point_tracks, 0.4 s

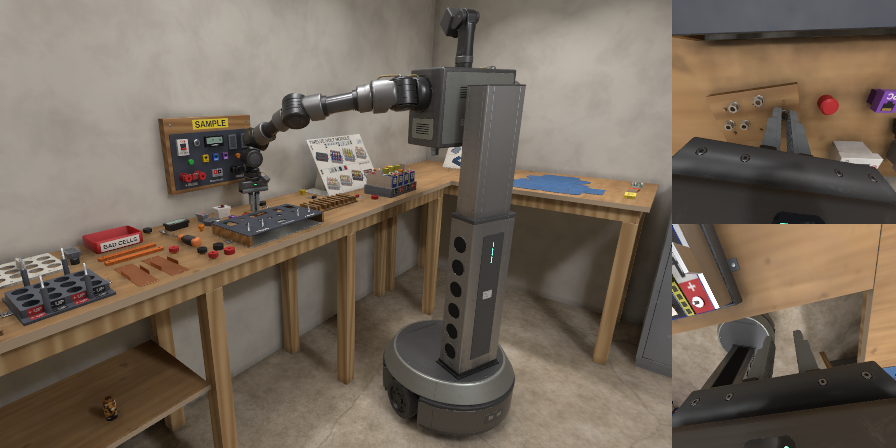R 517 -369 2111, 0 95 30, 64 -23 73, 27. L -336 -65 1678, 1 95 30, -82 18 -55, 9. Base. Camera 1321, 0 -95 -30
0: (435.7, 128.7, 2.075)
1: (432.0, 152.7, 2.094)
2: (436.1, 151.8, 2.128)
10: (251.9, 178.9, 1.642)
11: (250.6, 208.0, 1.670)
12: (257.1, 206.9, 1.686)
base: (0.000, 0.000, 0.000)

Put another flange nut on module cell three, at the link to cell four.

10: (252.1, 167.3, 1.630)
11: (251.8, 196.7, 1.661)
12: (256.3, 196.0, 1.672)
